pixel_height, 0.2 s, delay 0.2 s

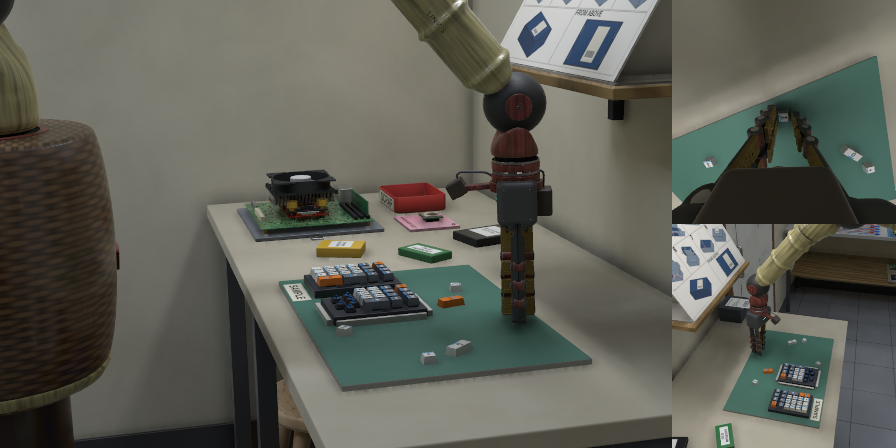R 237 449 1418, 3 100 1, -14 1 -99, 24. Base. Camera 483, -1 23 97, 100 3 0

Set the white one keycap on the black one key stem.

R517304033500500500500 B500500500
